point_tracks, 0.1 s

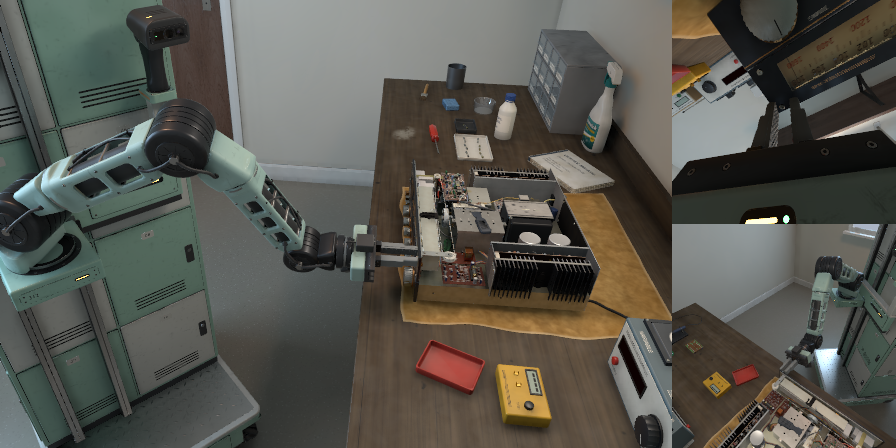R 153 65 1095, 100 6 -6, 9 -78 62, 16. Camera 1603, 2 -82 -57
0: (351.5, 251.2, 1.103)
1: (410.5, 262.4, 1.084)
2: (410.5, 247.7, 1.107)

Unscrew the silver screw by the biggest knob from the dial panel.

0: (351.6, 251.4, 1.102)
1: (410.2, 264.4, 1.093)
2: (411.1, 246.5, 1.097)
